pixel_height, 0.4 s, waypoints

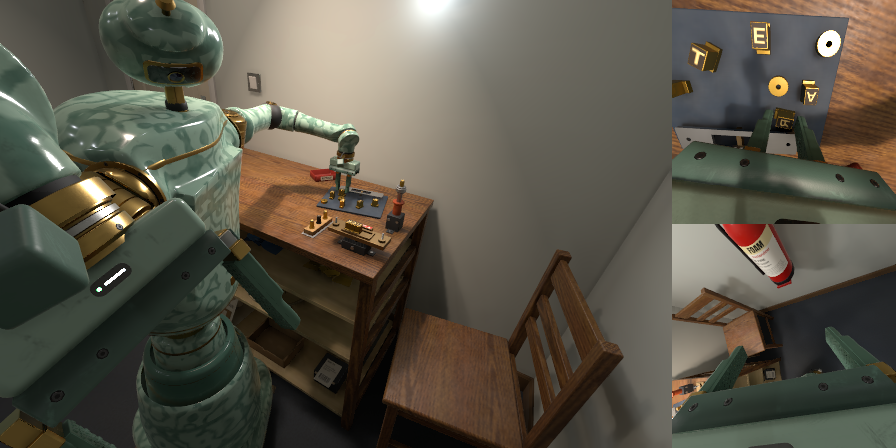R -59 205 122, 58 81 -6, -47 27 -84, 110. L 57 489 1128, -1 100 0, -89 -1 46, 31. Base. Camera 532, 3 50 86, 100 -6 0

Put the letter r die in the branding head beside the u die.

R230387327 L341189036500500500500 B500500500
